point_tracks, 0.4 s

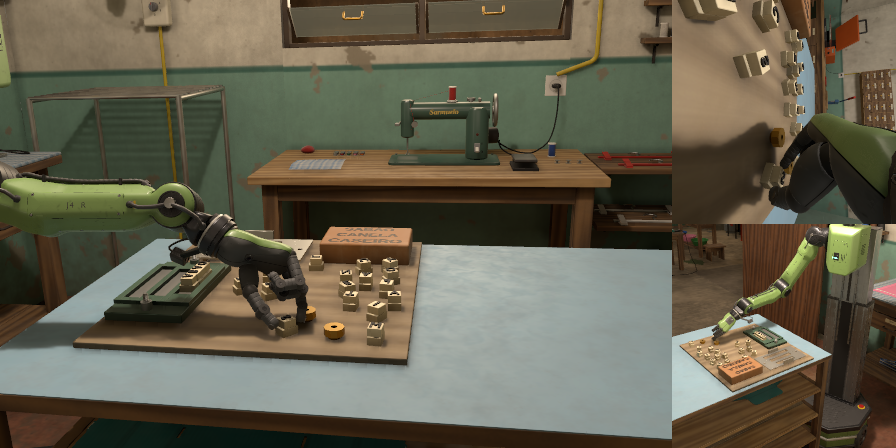R -71 130 911, 36 83 -42, 88 -16 45, 15, tips 15 26 124, 15 68 126, 6 44 74, -10 41 66. Base. Camera 407, -3 -96 -27
0: (258.1, 243.3, 0.961)
1: (273.5, 317.9, 0.903)
2: (296.1, 312.4, 0.918)
3: (0.015, 0.026, 0.124)
4: (0.015, 0.068, 0.126)
5: (0.006, 0.044, 0.074)
6: (-0.010, 0.041, 0.066)
base: (0.000, 0.000, 0.000)

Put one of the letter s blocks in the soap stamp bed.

0: (257.6, 244.1, 0.961)
1: (274.2, 318.4, 0.904)
2: (294.1, 313.6, 0.918)
3: (0.015, 0.030, 0.124)
4: (0.015, 0.063, 0.126)
6: (-0.010, 0.041, 0.065)
